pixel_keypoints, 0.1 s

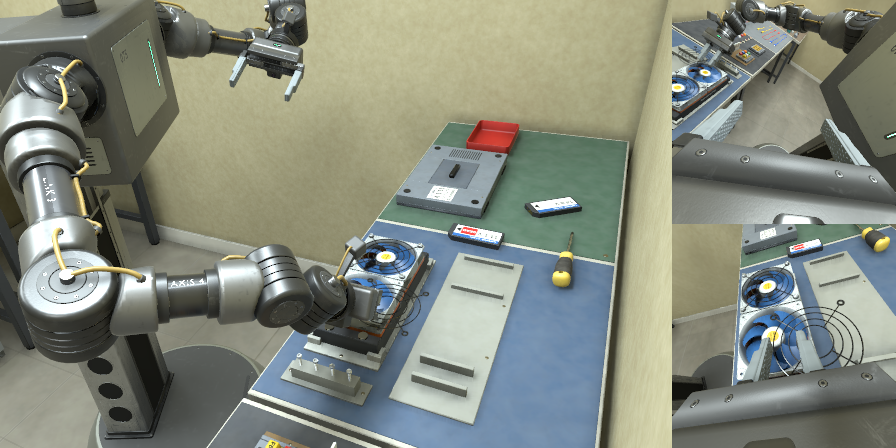R 48 122 961, 39 8 92, 90 18 -40, 34. L -157 -287 1173, -27 81 -52, -96 -27 9, 110. Base. Camera 717, -7 -84 -54

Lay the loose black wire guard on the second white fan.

R479587538497581531518590536 L443240500 B500500500
